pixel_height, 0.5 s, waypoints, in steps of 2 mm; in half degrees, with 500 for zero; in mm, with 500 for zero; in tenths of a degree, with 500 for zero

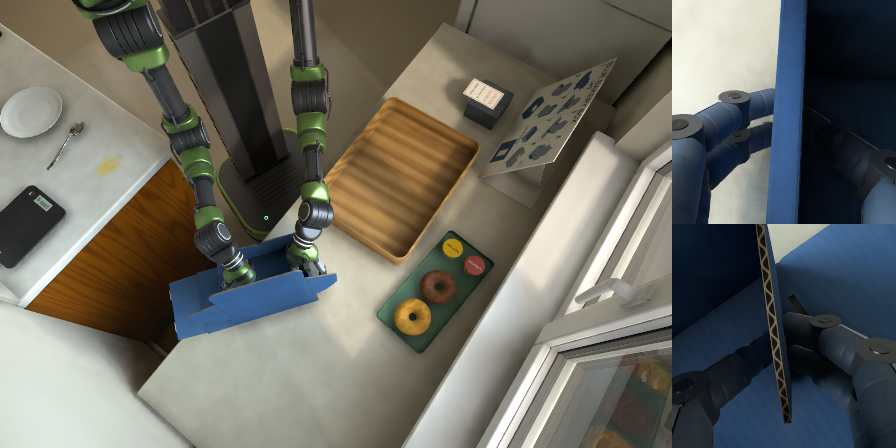R -321 1294 268, -13 85 -52, -97 0 24, 0, tips 0 -8 145, 12 6 146, -12 6 146. L -108 1293 320, 22 78 -59, -96 7 -27, 6, tips 0 13 145, 12 -10 146, -12 -9 145. Base. Camera 2120, -3 93 37, 100 3 0

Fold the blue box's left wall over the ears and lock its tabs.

R240301412500500500500t500519490i500492496m500476486 L313285401497498498494t500492497i500504499m500503500 B500500500
